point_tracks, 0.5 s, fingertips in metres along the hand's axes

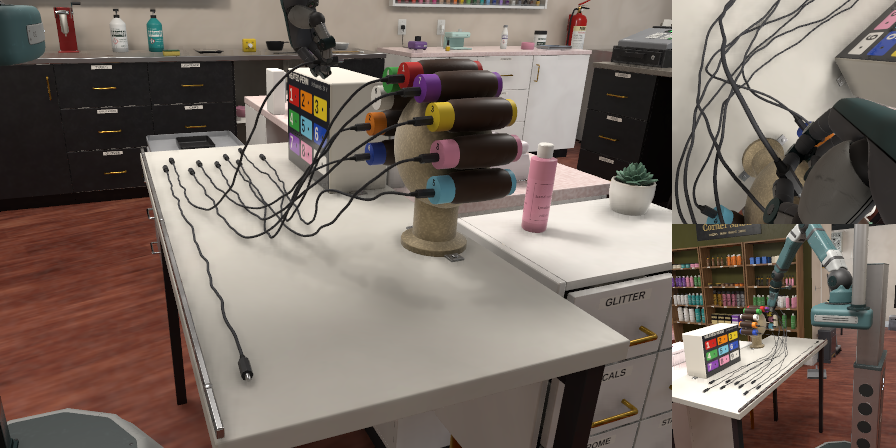R -5 -226 812, 54 79 -29, -7 39 92, 0, tips 16 37 105, 19 57 107, 7 45 63. Camera 370, 2 -93 -36
0: (288.8, 10.2, 0.847)
1: (331.7, 62.2, 0.802)
2: (330.8, 71.1, 0.821)
3 thumb: (0.016, 0.037, 0.105)
4 index: (0.019, 0.057, 0.107)
5 middle: (0.007, 0.045, 0.063)

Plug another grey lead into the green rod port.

0: (321.9, 31.4, 0.879)
1: (369.9, 82.8, 0.844)
2: (365.8, 91.3, 0.861)
3 thumb: (0.021, 0.059, 0.090)
4 index: (0.024, 0.036, 0.091)
